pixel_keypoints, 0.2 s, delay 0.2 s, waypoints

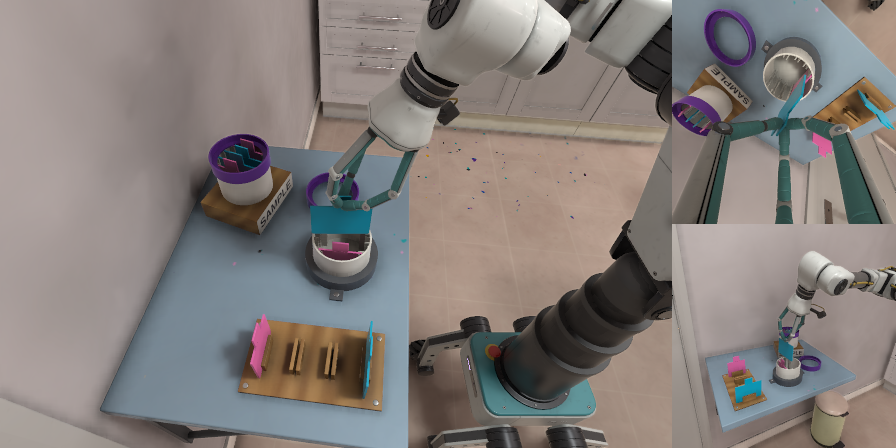R 11 -35 571, -41 56 72, 0 79 -61, 0, tips 0 -8 200, 4 3 199, -5 3 199. Base. Camera 623, 1 -62 -79

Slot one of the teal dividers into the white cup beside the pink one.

R544395536507461539505479536t500513495i488489494m511491495 B500500500
